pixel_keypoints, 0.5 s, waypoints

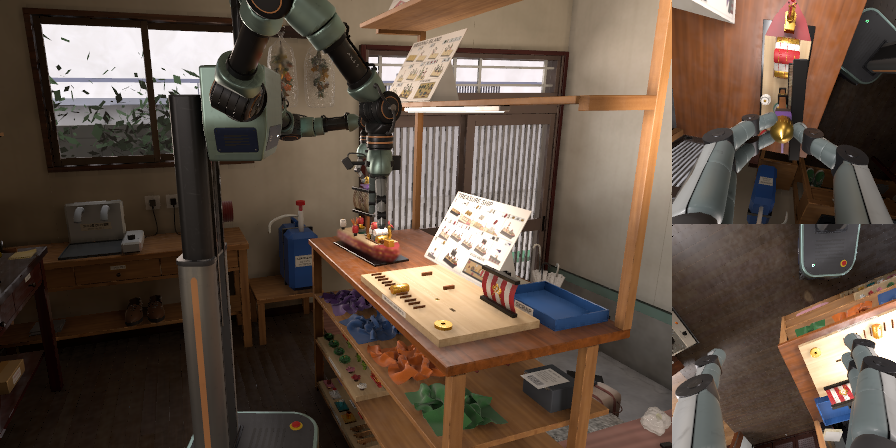R 97 -22 1061, 1 97 24, 2 -24 97, 126, tips 0 -75 146, 12 74 147, -12 74 147. L 128 -187 1939, 1 97 23, -87 12 -48, 16, tips 0 17 145, 12 -15 146, -12 -17 147. Base. Camera 593, -1 -97 -24

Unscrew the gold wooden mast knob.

R542405500544495500539475500 L531388499531432498530431500t500488495i500508497m500509497 B500499499
